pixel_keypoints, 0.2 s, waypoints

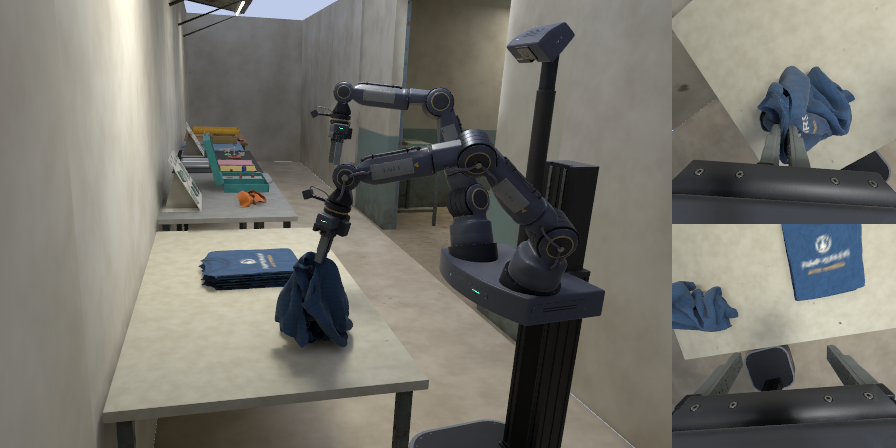R -7 -214 1787, -14 98 15, -14 -17 97, 110. L -39 87 1382, -31 92 23, 41 -9 91, 9. Base. Camera 706, 4 -97 -26

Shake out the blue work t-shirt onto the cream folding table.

R502349501498401495497404497 L502469500487531497484532502 B500500500
